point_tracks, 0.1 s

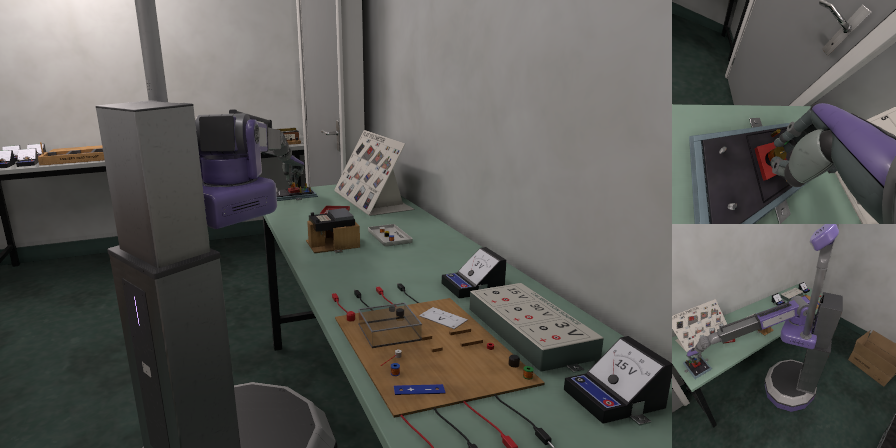R -192 -188 2367, 4 95 31, 54 -28 79, 13, tips 14 32 122, 23 60 122, 6 61 123, -8 29 64, -17 31 57. Base. Camera 606, -4 -95 -31
0: (289.8, 153.7, 2.329)
1: (289.2, 181.4, 2.354)
2: (293.7, 179.7, 2.380)
3: (0.014, 0.032, 0.122)
4: (0.023, 0.060, 0.122)
5: (0.006, 0.061, 0.123)
6: (-0.008, 0.029, 0.064)
7: (-0.017, 0.031, 0.057)
base: (0.000, 0.000, 0.000)

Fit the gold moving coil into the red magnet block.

0: (289.6, 153.6, 2.327)
1: (289.9, 181.0, 2.357)
2: (292.7, 180.0, 2.373)
3: (0.015, 0.044, 0.118)
4: (0.022, 0.055, 0.122)
5: (0.005, 0.053, 0.120)
6: (-0.008, 0.029, 0.063)
7: (-0.016, 0.031, 0.057)
